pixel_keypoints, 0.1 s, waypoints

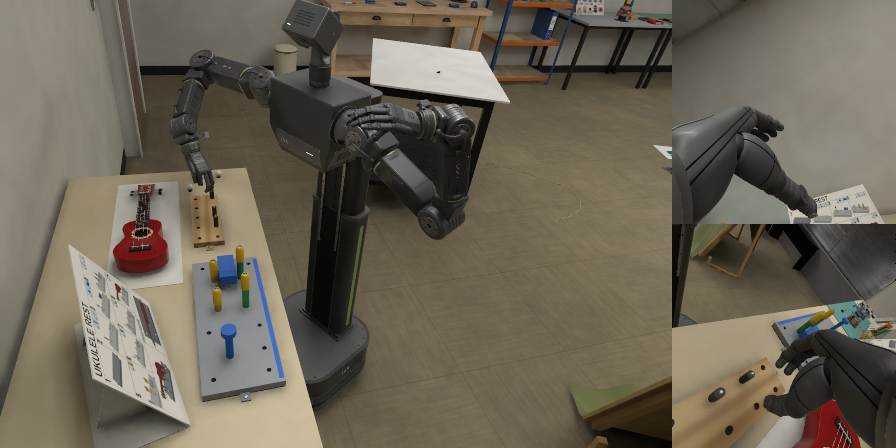R -438 -127 1581, -9 81 58, 65 49 -58, 34, tips 12 16 105, 20 62 105, 5 62 105, -9 34 55, -18 33 50. L 54 -198 989, -89 35 29, 42 37 83, 81, tips 13 10 103, 18 -89 104, 3 -90 105, -11 -90 102, -24 -88 86. Base. Camera 1844, 9 -81 -58

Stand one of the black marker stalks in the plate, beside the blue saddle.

R369384565367424564376435562t500500500i500500500m500500500l500499499 L578321499533376500515337500 B500500500
